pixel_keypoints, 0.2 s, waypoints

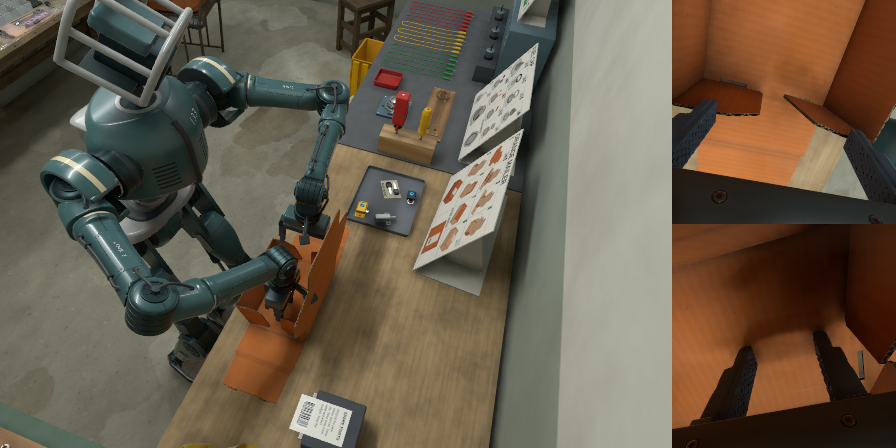R -134 219 1223, -4 64 77, -34 71 -61, 49. L -85 55 1262, -12 62 77, -95 -29 9, 110. Base. Camera 1100, 5 -64 -77

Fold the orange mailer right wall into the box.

R446592506453610507441647504 L473492504453526502489541504 B500500500
